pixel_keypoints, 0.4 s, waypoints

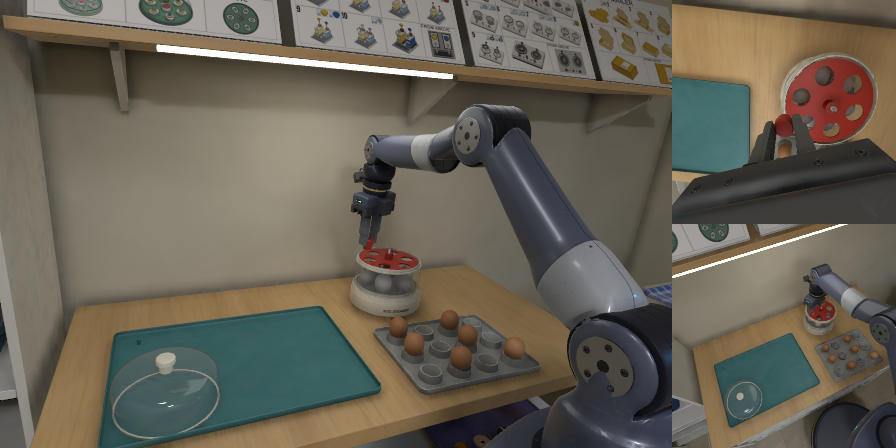R 80 37 1070, -12 93 34, 70 -16 69, 26. Base. Camera 540, 7 -95 -29

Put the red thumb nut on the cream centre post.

R562438540552505547557503530 B500500500
